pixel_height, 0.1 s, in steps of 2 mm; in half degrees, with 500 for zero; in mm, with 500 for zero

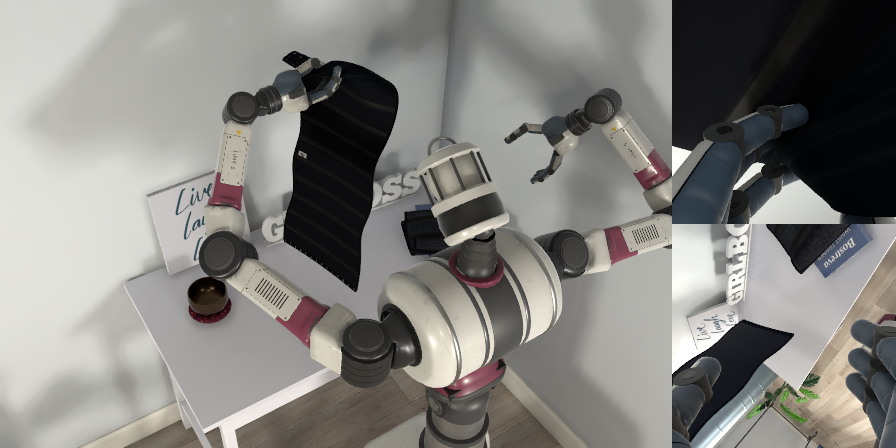R 456 1137 1507, -61 76 19, 61 62 -50, 98, tips 0 -59 146, 23 57 147, 0 57 147, -23 57 147. L -21 869 1467, 85 -6 53, -27 -90 33, 0, tips 0 6 143, 23 7 143, 0 -10 150, -23 12 141. Camera 2370, -1 67 74, 100 2 0

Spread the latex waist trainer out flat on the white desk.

R524156617500500500501t500500500i500500500m500500500r500500500 L332073751500500500500t500481488i500505498m500522490r500500500
